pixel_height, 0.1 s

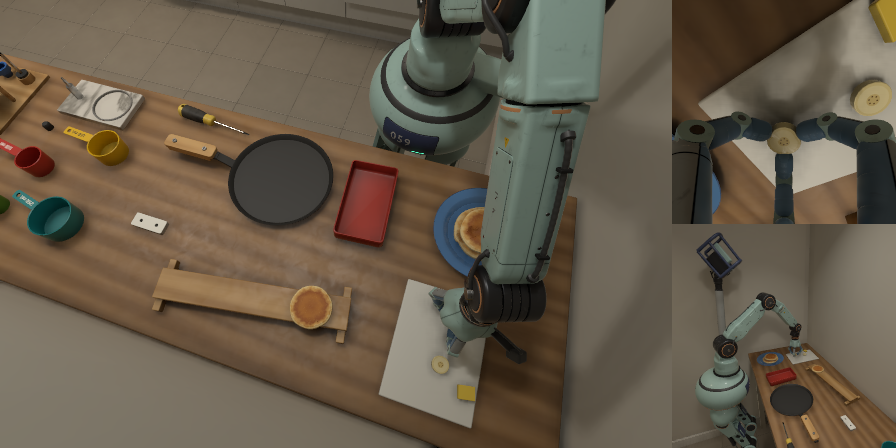R 203 703 97, 2 100 0, -98 2 -19, 27, tips 0 -21 133, 18 11 133, -19 11 133. Base. Camera 723, -3 92 40, 100 4 0

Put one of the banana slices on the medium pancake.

R458314048500500500496t500502500i498499499m502499500 B500500500
